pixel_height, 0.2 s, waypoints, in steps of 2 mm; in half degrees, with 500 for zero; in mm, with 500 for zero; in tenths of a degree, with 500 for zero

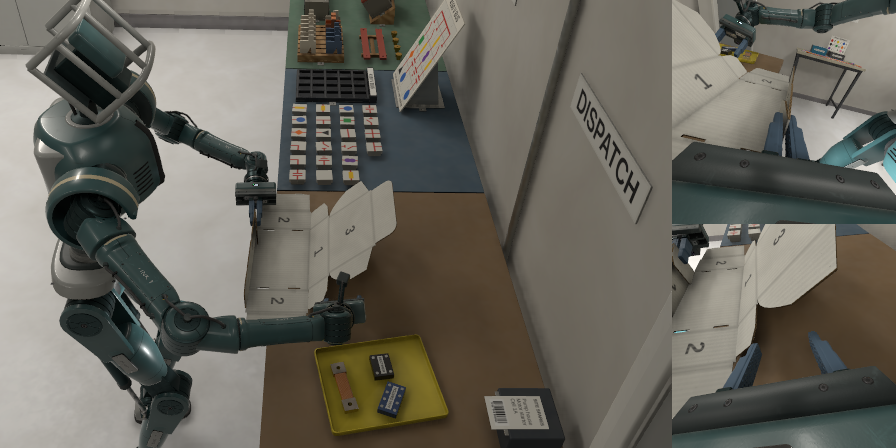R 56 1168 1065, 10 55 83, 99 -17 0, 66. L -176 1175 1359, 7 17 -98, -100 0 -7, 6. Base. Camera 2125, 2 66 75, 100 -3 0

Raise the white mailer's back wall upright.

R339293478504500501500 L255220474500500500494 B500500500
